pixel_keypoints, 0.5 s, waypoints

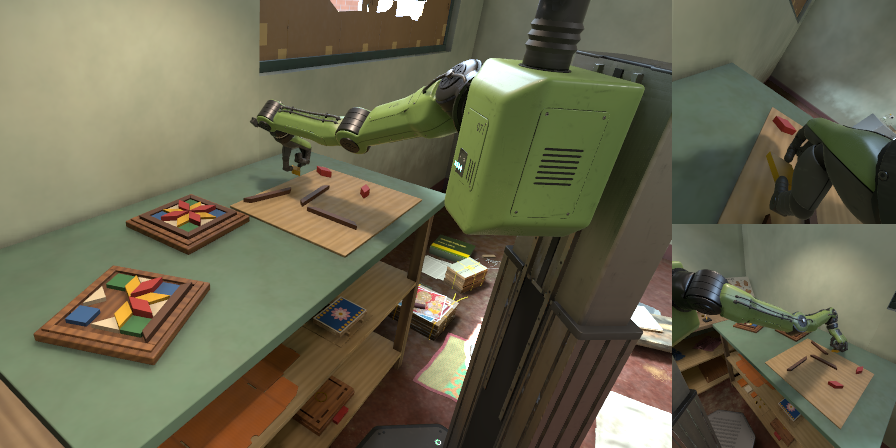R -128 -171 1385, -4 88 47, 67 -33 67, 13, tips 17 27 107, 18 65 108, 6 44 65, -10 41 58. Base. Camera 572, 9 -88 -47

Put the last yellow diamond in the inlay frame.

R433376418432436425434432423t500503498i501495497m500501500r500500500
